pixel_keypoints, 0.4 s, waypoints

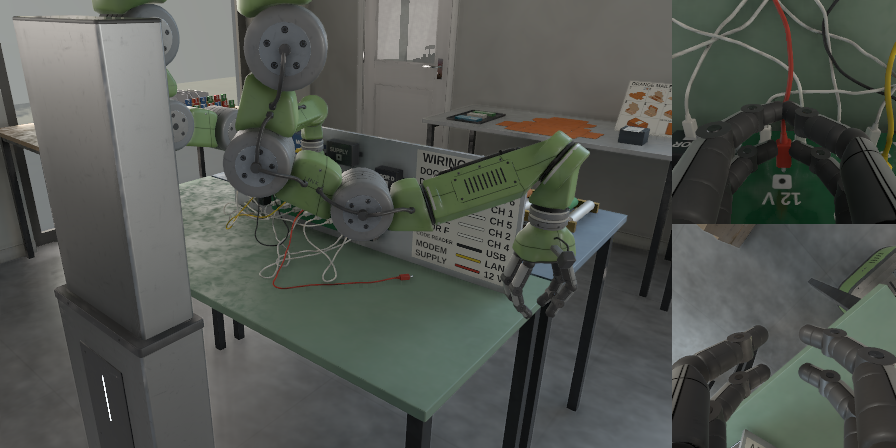R 340 137 940, 0 93 38, -100 4 -8, 24, tips 19 -20 147, 18 20 147, -18 20 147, -18 -20 147. L -62 -65 1564, 1 92 39, -75 -24 61, 0, tips 19 3 146, 18 -6 147, -18 -11 145, -18 12 145. Base. Camera 665, 0 -93 -37

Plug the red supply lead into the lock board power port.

R705523500710618500682620500t500501500i500501500m500500500r500499500 L479402505478461505483463505t500467475i500546461m500543467r500456468 B500500500
